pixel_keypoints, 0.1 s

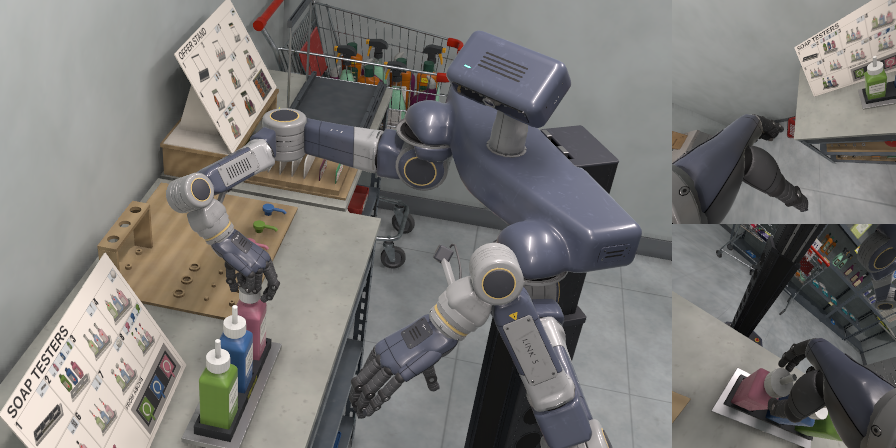R -168 128 1711, -6 82 57, 96 21 -20, 49, tips 15 14 124, 24 78 125, 7 79 126, -10 41 66, -21 39 59. L 85 239 1251, -6 82 57, 95 -12 27, 96, tips 15 12 123, 21 -106 124, 4 -106 125, -13 -107 122, -28 -104 102. Base. Camera 1286, 6 -82 -57

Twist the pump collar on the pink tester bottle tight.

R414522500399591500428602500t500505500i500495500m500494500r500500500l500500500 L567653500 B500500500
